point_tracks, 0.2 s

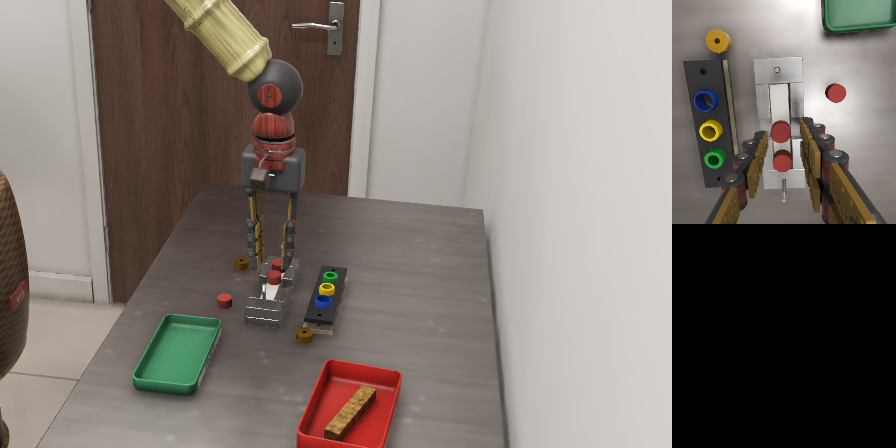R -103 49 1380, -5 90 44, -99 -11 11, 34. Camera 747, 5 -89 -45
0: (272.2, 185.0, 1.327)
1: (287.4, 255.2, 1.377)
2: (254.8, 251.5, 1.383)

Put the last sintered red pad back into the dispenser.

0: (260.3, 168.7, 1.308)
1: (277.1, 240.6, 1.358)
2: (242.2, 236.7, 1.364)
